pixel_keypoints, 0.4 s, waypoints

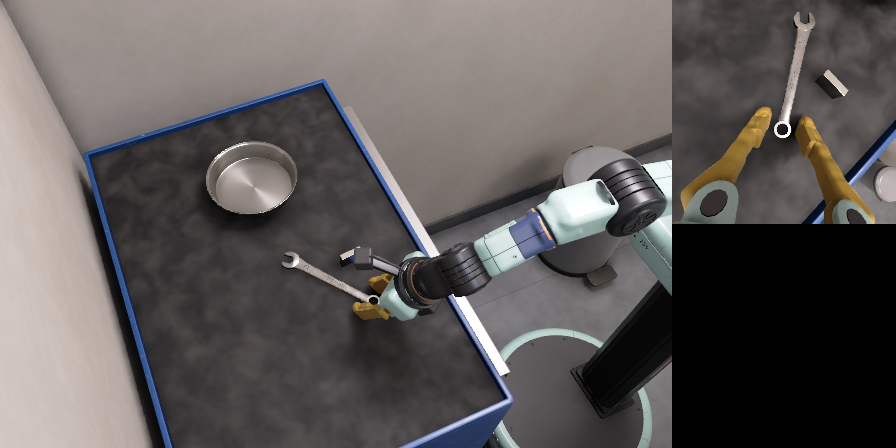R 55 110 979, -44 25 86, 52 -72 47, 33. Camera 899, 0 -55 -84

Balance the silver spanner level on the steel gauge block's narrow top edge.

R579590504527630504544590504
